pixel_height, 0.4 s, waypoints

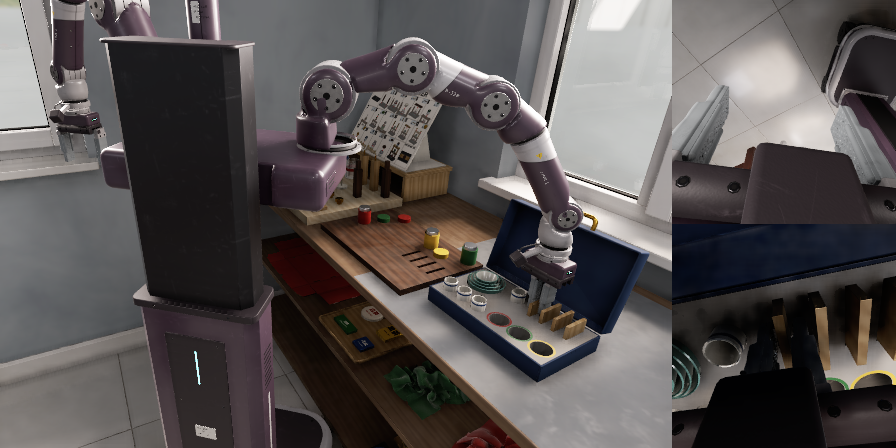R 467 586 857, 1 100 0, 50 0 -87, 17. L -663 387 1207, 0 100 0, 97 0 -22, 94. Base. Camera 645, 1 42 91, 100 -3 0

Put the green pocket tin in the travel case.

R540281113500500500500 L085157258 B500500500
